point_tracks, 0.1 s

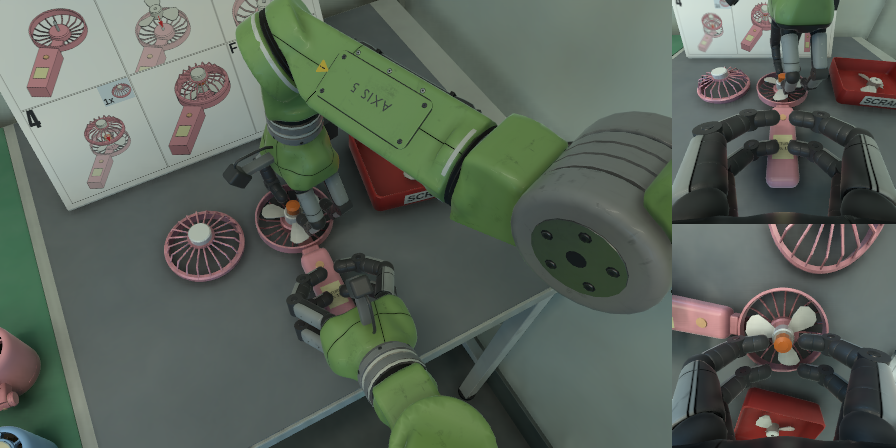R -42 -25 700, 1 54 84, -62 -66 43, 28, tips 18 -22 131, 18 22 130, -18 22 131, -18 -22 131. L -6 62 623, -35 -46 81, 92 -34 20, 8, tips 18 12 131, 18 -12 131, -18 -12 131, -18 12 131. Base. Camera 604, -1 -53 -85
0: (296.4, 143.0, 0.599)
1: (313.9, 216.0, 0.690)
2: (292.0, 192.2, 0.710)
3: (0.018, -0.022, 0.131)
4: (0.018, 0.022, 0.130)
5: (-0.018, 0.022, 0.131)
6: (-0.018, -0.022, 0.131)
10: (371.6, 343.6, 0.525)
11: (340.5, 272.6, 0.626)
12: (318.4, 281.2, 0.620)
13: (0.018, 0.012, 0.131)
14: (0.018, -0.012, 0.131)
15: (-0.018, -0.012, 0.131)
16: (-0.018, 0.012, 0.131)
base: (0.000, 0.000, 0.000)

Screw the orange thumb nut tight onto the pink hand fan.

0: (294.0, 141.3, 0.602)
1: (314.8, 211.9, 0.695)
2: (287.2, 192.8, 0.711)
3: (0.018, -0.023, 0.130)
10: (369.9, 349.2, 0.534)
11: (339.2, 278.5, 0.634)
12: (317.3, 287.2, 0.629)
13: (0.018, 0.012, 0.130)
14: (0.018, -0.012, 0.130)
15: (-0.018, -0.009, 0.132)
16: (-0.018, 0.020, 0.134)
